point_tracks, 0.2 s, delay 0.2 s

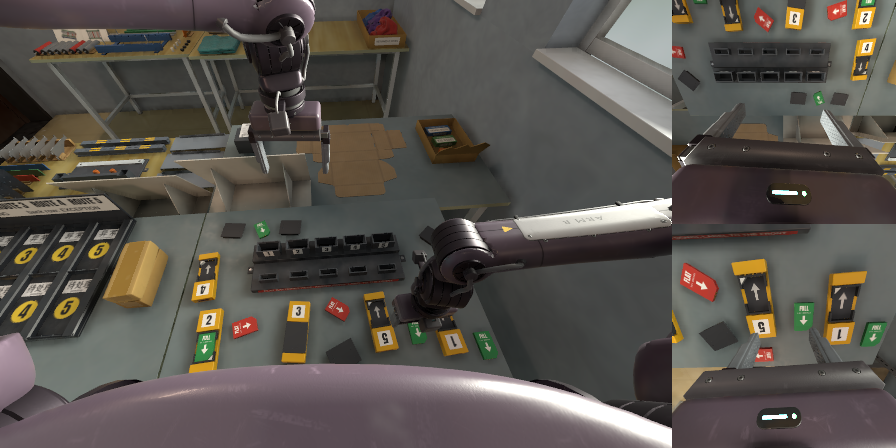R 175 222 561, -1 59 81, 99 -11 9, 71. L -82 -116 482, 0 59 81, -100 0 0, 110. Base. Head 0 54. Camera 1551, 0 -58 -81
0: (426.2, 301.4, 0.464)
1: (391.3, 321.0, 0.557)
2: (428.8, 315.4, 0.564)
10: (284.0, 106.6, 0.385)
11: (261.7, 165.1, 0.482)
12: (326.6, 165.2, 0.482)
base: (0.000, 0.000, 0.000)
head: (0.000, 0.943)

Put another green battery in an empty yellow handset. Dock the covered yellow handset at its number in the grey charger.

0: (425.1, 301.4, 0.463)
1: (390.5, 321.1, 0.556)
2: (428.1, 315.4, 0.564)
10: (282.0, 106.7, 0.385)
11: (260.4, 165.2, 0.482)
12: (325.2, 165.1, 0.482)
base: (0.003, -0.017, -0.068)
